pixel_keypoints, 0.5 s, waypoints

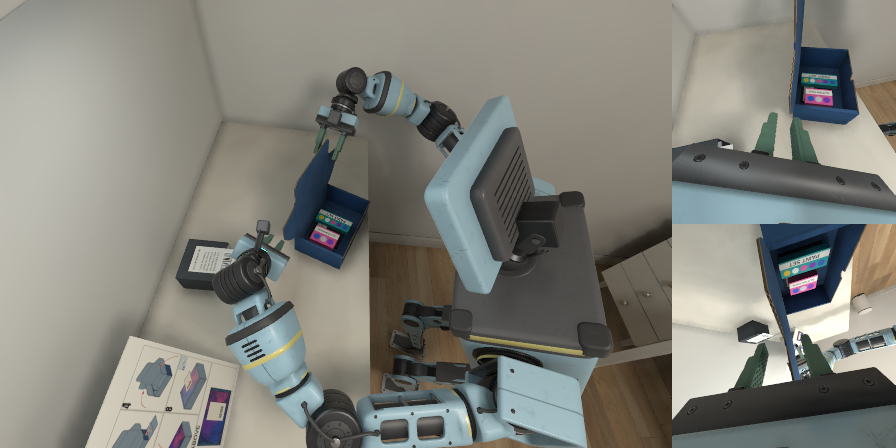R -29 -204 893, -35 93 12, 91 37 -18, 47. L -152 45 767, 12 -28 95, 87 50 4, 20. Base. Camera 863, 11 -54 -83

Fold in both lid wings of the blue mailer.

R502341502485399497490403507 B500500500
